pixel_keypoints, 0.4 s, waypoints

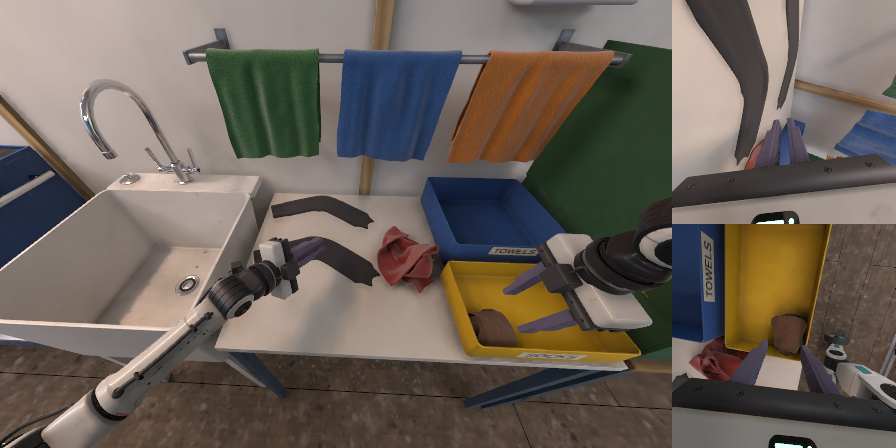R 356 164 433, 0 60 80, -5 80 -60, 60. L -49 57 616, 55 -30 78, -14 -95 -27, 13. Base. Head 0 45. Camera 1359, 0 -71 -71

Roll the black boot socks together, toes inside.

R734589500673594500691658500 L450527537478512553475527550 B500500500 E501500
